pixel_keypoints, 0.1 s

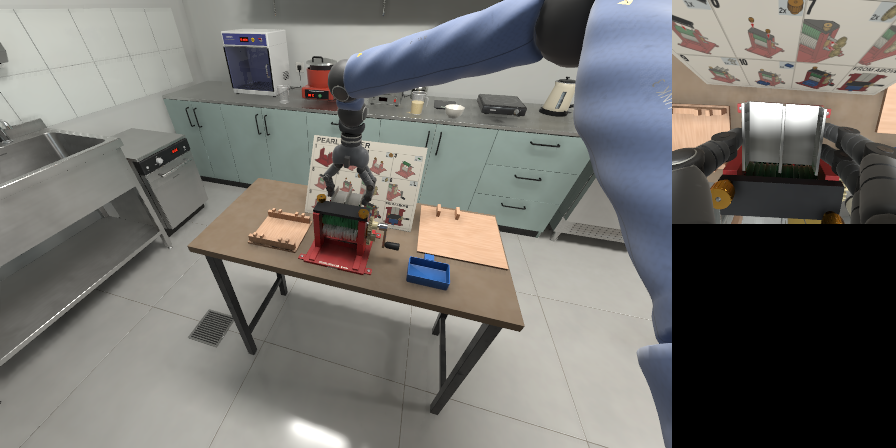R 43 -97 884, 0 77 64, 96 19 -22, 95, tips 0 -61 177, 15 56 178, -15 56 178. Base. Head 2 39. Camera 649, 0 -77 -63

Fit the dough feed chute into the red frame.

R513406499498452497527459501t500517500i500486499m500488499 B500500500
